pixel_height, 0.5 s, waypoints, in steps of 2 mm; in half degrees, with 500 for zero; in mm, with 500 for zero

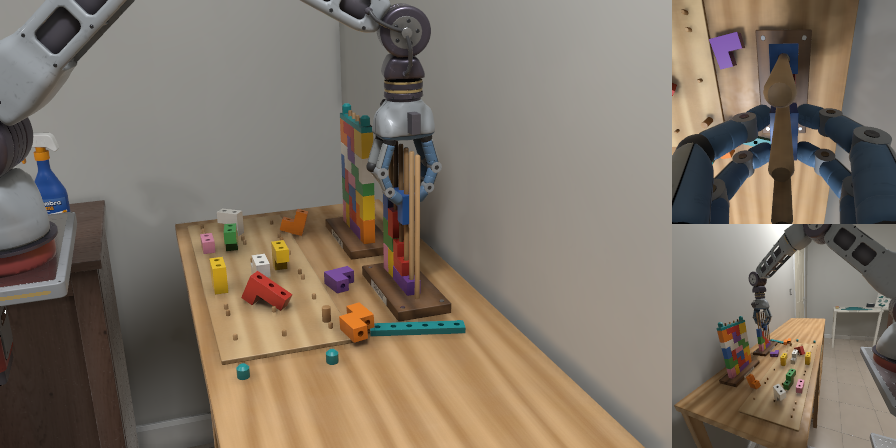R 96 366 1123, 0 100 -1, 96 0 29, 18, tips 19 -16 146, 18 17 146, -18 17 147, -18 -17 146. Camera 1386, -1 35 94, 100 4 0

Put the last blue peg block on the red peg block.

R403191510500500500503t500499500i500501500m500501500r500499500
